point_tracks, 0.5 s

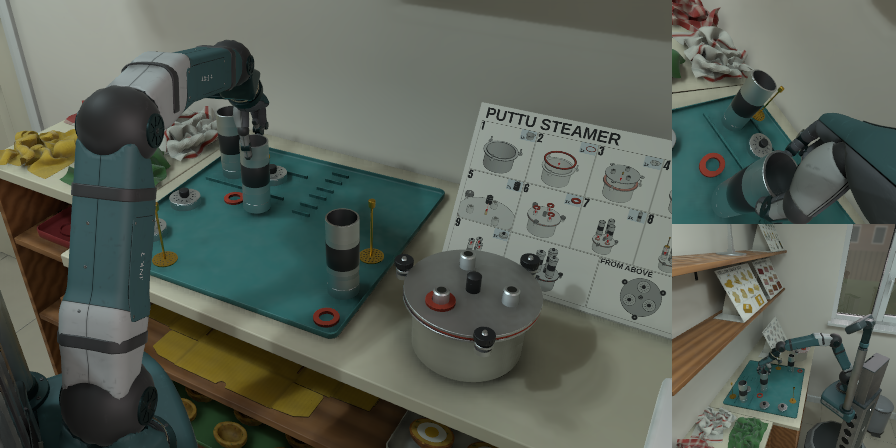R -158 -154 1368, 2 83 55, 24 -54 81, 33, tips 15 13 124, 15 78 125, 6 44 69. Base. Camera 781, -2 -83 -56
0: (247.8, 84.9, 1.301)
1: (248.6, 149.4, 1.346)
2: (257.5, 137.1, 1.389)
3: (0.015, 0.013, 0.124)
4: (0.015, 0.078, 0.125)
5: (0.006, 0.044, 0.069)
base: (0.000, 0.000, 0.000)

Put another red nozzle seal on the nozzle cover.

0: (309.0, 81.4, 1.289)
1: (307.0, 144.7, 1.341)
2: (315.4, 136.3, 1.370)
3: (0.016, 0.028, 0.122)
4: (0.016, 0.064, 0.123)
5: (0.006, 0.044, 0.065)
